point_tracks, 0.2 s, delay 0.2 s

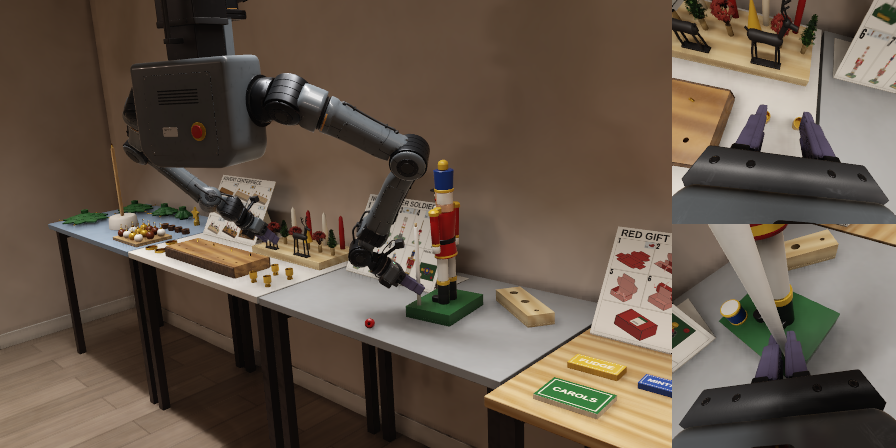R 245 191 1974, 83 52 19, 8 23 -97, 11. L -238 54 2402, 57 50 65, 70 12 -70, 47. Base. Camera 1532, -7 -97 -23
0: (384.6, 266.9, 1.950)
1: (416.6, 285.7, 1.988)
2: (418.7, 289.0, 1.959)
10: (247.3, 221.2, 2.324)
11: (275.0, 239.1, 2.379)
12: (263.3, 236.6, 2.426)
base: (0.000, 0.000, 0.000)

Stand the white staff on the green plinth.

0: (384.6, 272.1, 1.954)
1: (416.9, 291.3, 1.987)
2: (418.3, 293.6, 1.967)
10: (247.2, 221.2, 2.324)
11: (274.9, 239.1, 2.379)
12: (263.2, 236.6, 2.426)
